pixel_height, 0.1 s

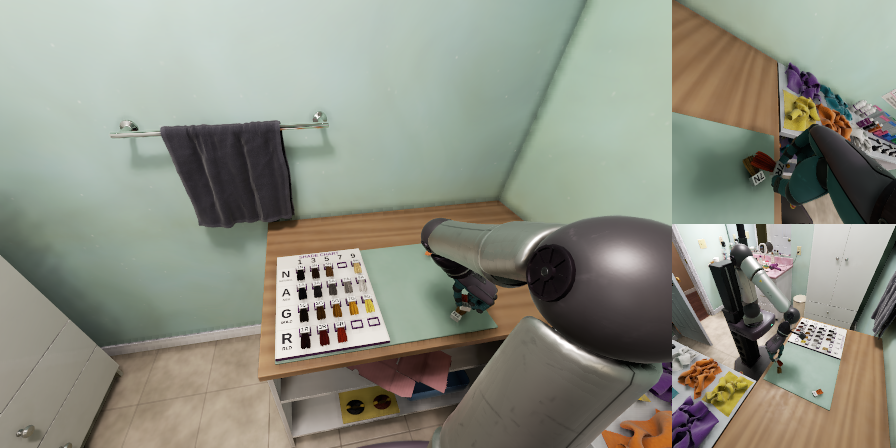R 327 553 397, -1 100 1, 97 1 -26, 8, tips 15 30 124, 15 63 125, 6 44 64, -10 41 57, -22 41 52. Base. Camera 639, 0 61 80, 100 0 0

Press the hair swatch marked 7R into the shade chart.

R449304087500436499492t501516495i502485495m500500500r500501499l500501499
